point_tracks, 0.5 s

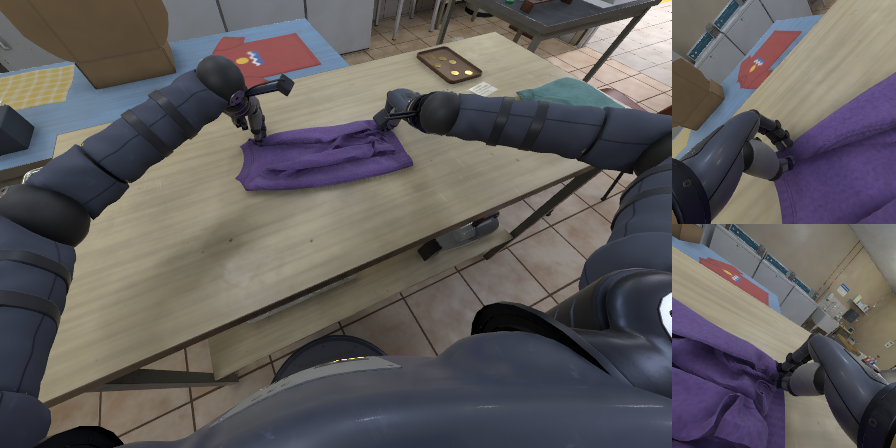R 132 -258 650, -12 19 97, -17 -97 17, 0, tips 14 37 126, 23 50 126, 4 51 126, -10 43 56, -22 41 51. L -191 -216 627, 0 53 85, 19 83 -52, 13, tips 15 -33 125, 24 -61 125, 6 -61 125, -10 -40 66, -21 -39 59. Base. Head -15 58. Camera 1296, 0 -53 -85
0: (403.7, 91.1, 0.533)
1: (386.6, 127.1, 0.649)
2: (385.1, 120.1, 0.652)
3: (0.014, 0.037, 0.126)
4: (0.023, 0.050, 0.126)
5: (0.004, 0.051, 0.126)
6: (-0.010, 0.043, 0.056)
7: (-0.022, 0.041, 0.051)
10: (244.0, 89.5, 0.525)
11: (259.1, 140.9, 0.618)
12: (258.6, 132.4, 0.635)
13: (0.015, -0.033, 0.125)
14: (0.024, -0.061, 0.125)
15: (0.006, -0.061, 0.125)
16: (-0.010, -0.040, 0.066)
17: (-0.021, -0.039, 0.059)
base: (0.000, 0.000, 0.000)
head: (-0.261, 1.013)

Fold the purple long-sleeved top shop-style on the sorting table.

0: (403.3, 92.3, 0.536)
1: (386.4, 128.0, 0.651)
2: (384.8, 121.1, 0.655)
3: (0.017, 0.062, 0.118)
4: (0.020, 0.039, 0.122)
5: (0.005, 0.040, 0.121)
7: (-0.021, 0.041, 0.051)
10: (240.0, 91.9, 0.526)
11: (255.6, 143.0, 0.619)
12: (255.3, 134.3, 0.636)
13: (0.015, -0.034, 0.125)
14: (0.023, -0.061, 0.126)
15: (0.006, -0.060, 0.125)
16: (-0.010, -0.040, 0.067)
